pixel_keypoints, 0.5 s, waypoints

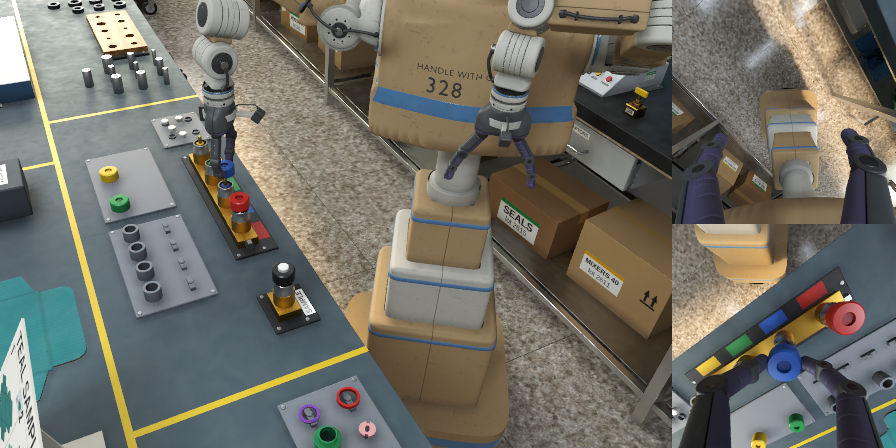R -226 -118 1272, -3 78 62, -17 61 -77, 33, tips 0 -25 146, 0 25 146. L 281 -85 1137, -3 78 63, -99 -12 9, 126, tips 0 75 146, 0 -74 147. Base. Camera 828, 4 -78 -63

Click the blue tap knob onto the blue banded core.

R385349511392418506387433516t500535482i500451470 B500500500
